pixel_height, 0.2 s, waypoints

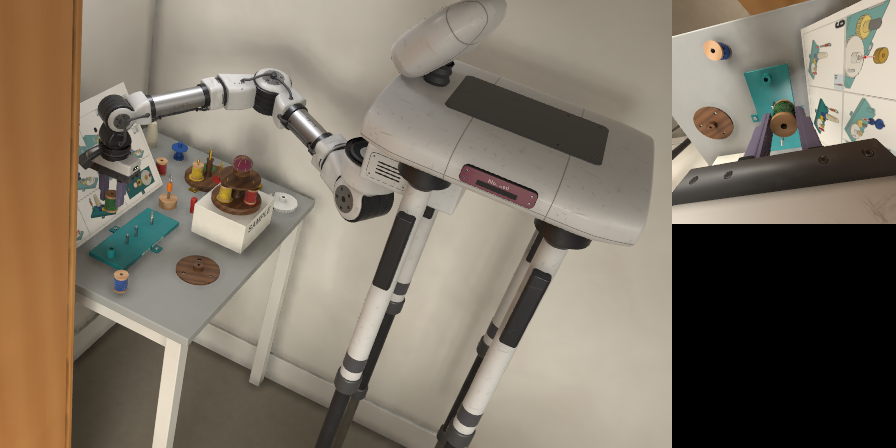R -302 1019 1401, 1 100 0, -93 1 36, 31. Base. Camera 1170, 13 57 81, 97 -23 0

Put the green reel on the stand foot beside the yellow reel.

R127186151500498500494 B500500500
